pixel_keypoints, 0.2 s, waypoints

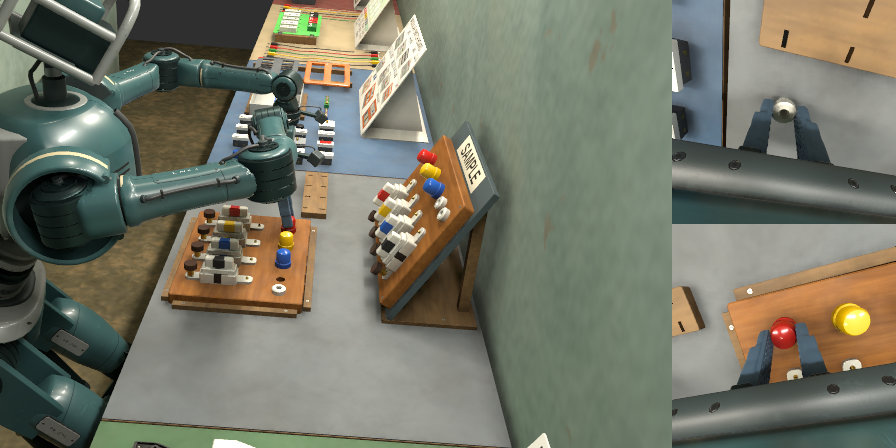R -99 -13 1613, 14 88 46, -3 47 -88, 26. L -129 -135 1885, -8 88 47, -3 47 -88, 25. Base. Camera 1595, 8 -88 -46

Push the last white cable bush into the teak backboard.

R442421505452496498451504512 L450347501446419506447414495 B500500500
